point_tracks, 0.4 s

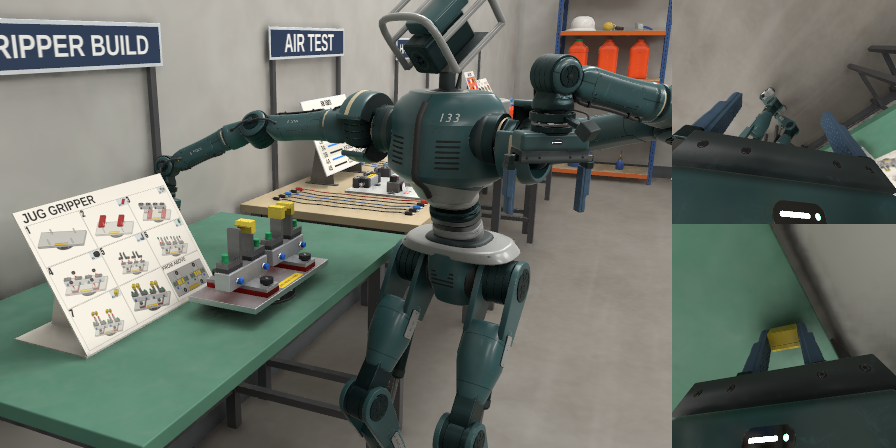R -515 39 1933, -14 98 10, -73 -18 66, 36. L 340 -31 1083, 0 96 27, -99 3 -11, 110. Base. Camera 578, 0 -96 -27
0: (163.1, 195.5, 1.920)
1: (163.7, 238.1, 1.914)
2: (153.0, 234.4, 1.951)
10: (549.8, 130.6, 1.051)
11: (504.8, 205.1, 1.076)
12: (581.0, 203.1, 1.091)
base: (0.000, 0.000, 0.000)

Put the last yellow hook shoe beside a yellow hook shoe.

0: (164.3, 185.4, 1.909)
1: (161.5, 227.0, 1.914)
2: (157.7, 225.9, 1.927)
